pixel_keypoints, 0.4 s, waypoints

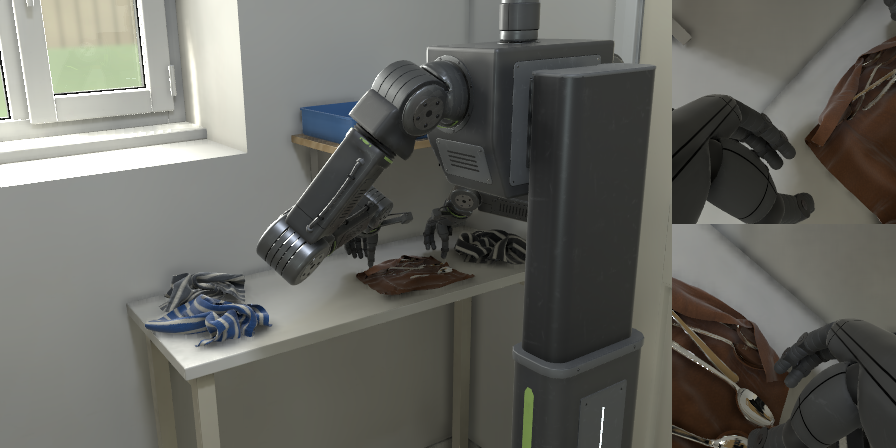R 245 62 1753, 0 94 35, -40 -32 86, 45, tips 13 10 105, 20 70 106, 5 65 105, -8 34 56, -18 33 50. L 70 75 1606, 7 88 46, 25 43 -87, 30, tips 13 -18 104, 18 -61 105, 3 -61 105, -11 -61 102, -23 -62 92. Base. Camera 1420, -3 -96 -29

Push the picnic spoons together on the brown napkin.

R599473508602549507592538503t500507500i500491500m500496500r500500500l500500500 L528477500t500500500i500500500m500500500r500500500l500500500 B500500500
